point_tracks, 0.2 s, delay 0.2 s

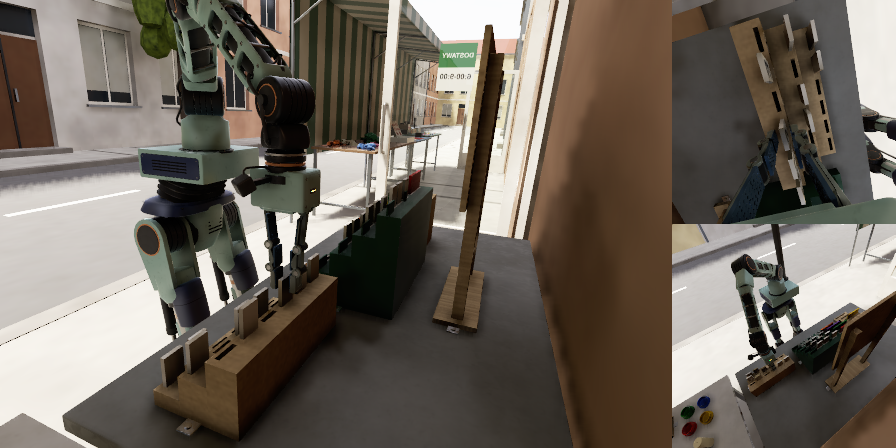R -84 89 631, -3 96 28, -92 -14 38, 24. Base. Camera 422, 4 -96 -29
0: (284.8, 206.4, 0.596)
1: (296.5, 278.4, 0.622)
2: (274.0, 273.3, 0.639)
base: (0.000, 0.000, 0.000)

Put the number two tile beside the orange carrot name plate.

0: (284.8, 206.3, 0.596)
1: (290.4, 277.0, 0.627)
2: (280.0, 274.6, 0.634)
